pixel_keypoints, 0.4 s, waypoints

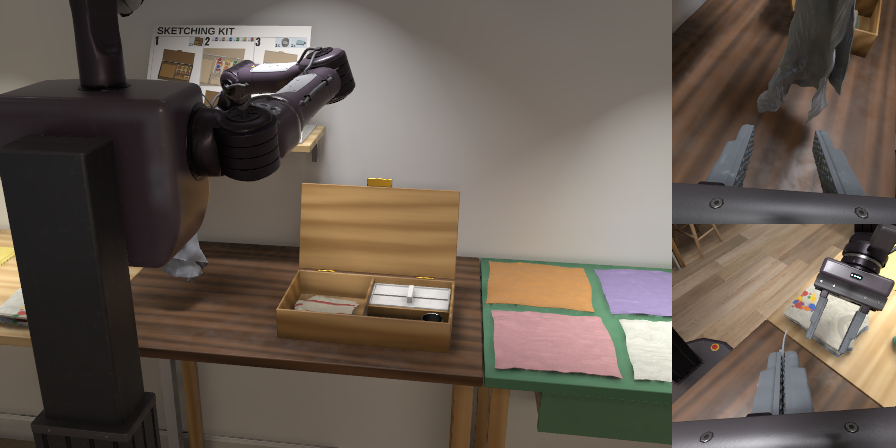R -368 -123 1627, -67 73 -9, -55 -42 73, 2. L -499 0 1696, 79 54 28, 9 36 -93, 50. Base. Camera 814, -1 -93 -36

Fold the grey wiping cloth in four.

R374361500339419502337416498 L248461485290510484296495481 B500500500
